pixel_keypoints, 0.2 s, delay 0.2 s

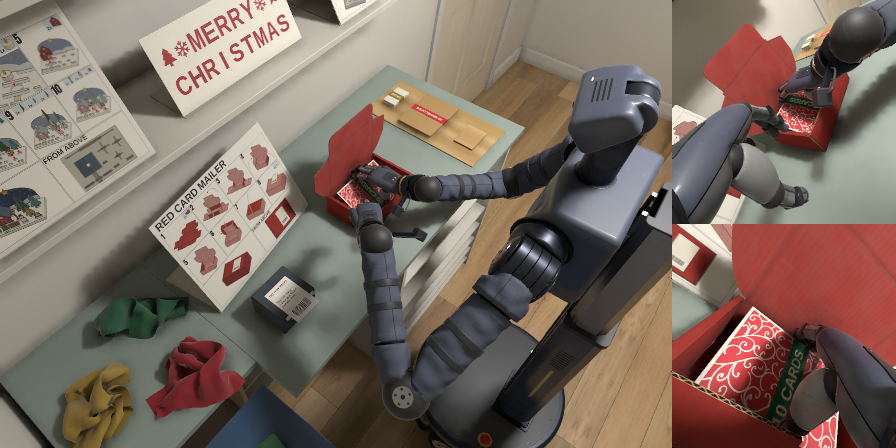R 95 -91 1498, -34 34 88, -71 -71 0, 96, tips 16 -25 117, 21 118 117, 4 117 120, -13 117 117, -29 108 100. L 88 13 1276, -2 38 92, 7 92 -38, 72, tips 15 -4 125, 24 -91 125, 7 -91 125, -10 -40 66, -21 -39 60. Base. Camera 2033, 0 -61 -79

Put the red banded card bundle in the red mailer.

R548414481544462482517421482t498491493i500509493m500508494r500508493l500511491 L537478500535533499532479501t500500500i500500500m500500500r500500500l500500500 B500500500
